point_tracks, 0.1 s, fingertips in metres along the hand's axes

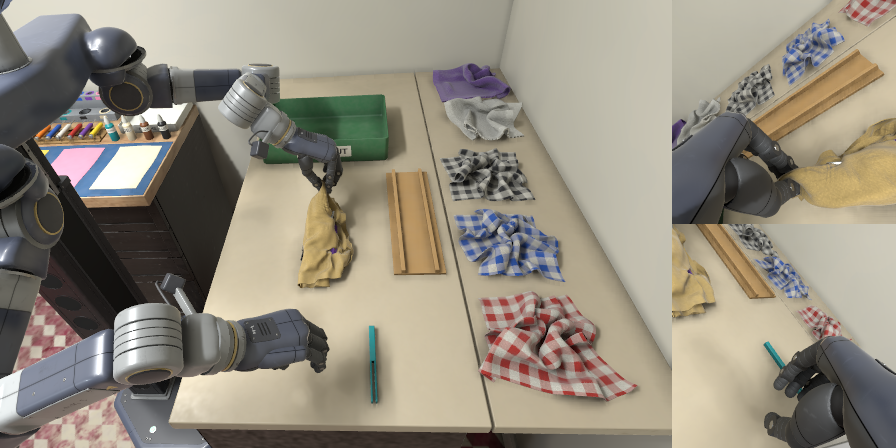R -61 195 617, 22 64 74, 86 -48 17, 24, tips 15 27 125, 21 66 126, 4 66 126, -12 67 122, -28 69 109. L -21 -80 878, 18 70 69, -98 16 9, 0, tips 15 -37 125, 22 -50 126, 8 -51 126, -13 -47 122, -27 -49 109. Base. Camera 641, -7 -72 -70
0: (266.9, 315.6, 0.528)
1: (280.9, 362.2, 0.613)
2: (307.2, 346.2, 0.620)
3 thumb: (0.015, 0.027, 0.125)
4 index: (0.021, 0.066, 0.126)
5 middle: (0.004, 0.066, 0.126)
6 ring: (-0.012, 0.067, 0.122)
7 little: (-0.028, 0.069, 0.109)
10: (313.1, 137.0, 0.795)
11: (320.5, 185.7, 0.878)
12: (329.8, 184.1, 0.877)
13 thumb: (0.015, -0.037, 0.125)
14 index: (0.022, -0.050, 0.126)
15 middle: (0.008, -0.051, 0.126)
16 ring: (-0.013, -0.047, 0.122)
17 little: (-0.027, -0.049, 0.109)
base: (0.000, 0.000, 0.000)

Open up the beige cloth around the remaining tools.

0: (266.9, 315.7, 0.528)
1: (281.0, 362.2, 0.613)
2: (307.2, 346.3, 0.620)
3 thumb: (0.016, 0.027, 0.125)
7 little: (-0.027, 0.069, 0.109)
10: (314.4, 137.2, 0.806)
11: (321.2, 185.4, 0.889)
12: (330.3, 183.9, 0.888)
13 thumb: (0.020, -0.076, 0.103)
14 index: (0.018, -0.027, 0.114)
15 middle: (0.005, -0.039, 0.119)
